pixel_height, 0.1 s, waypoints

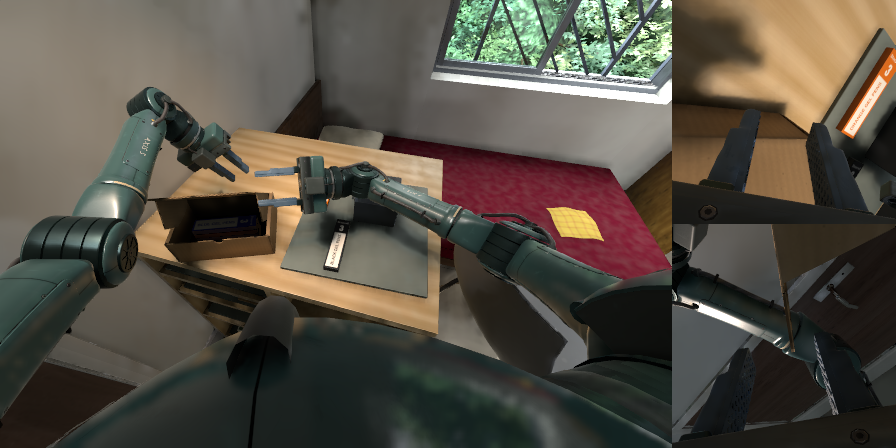R -142 339 373, -96 -13 -26, 6 78 -62, 45. L -248 413 515, 45 87 21, 87 -48 14, 35. Base. Head -12 50. Camera 540, 0 77 64, 100 0 0

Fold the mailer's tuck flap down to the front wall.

R259190199501501499507 L237173123501500500540 B500500500 E501499
